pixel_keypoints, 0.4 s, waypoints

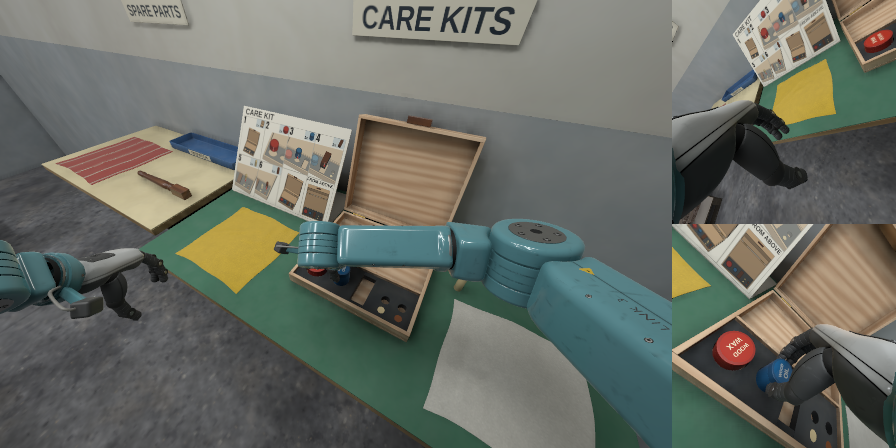R 14 111 583, 0 73 68, 50 -59 64, 33, tips 16 23 124, 23 71 125, 7 71 126. L -351 130 451, 0 74 68, 0 68 -74, 61, tips 15 -9 124, 24 -85 125, 6 -85 125. Base. Head 0 43. Camera 1335, 0 -74 -68

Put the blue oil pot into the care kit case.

R506519509500578517508562500t502523493i498487497m500488496 L270539500297636495324574504t500500500i500500500m501500500 E500500
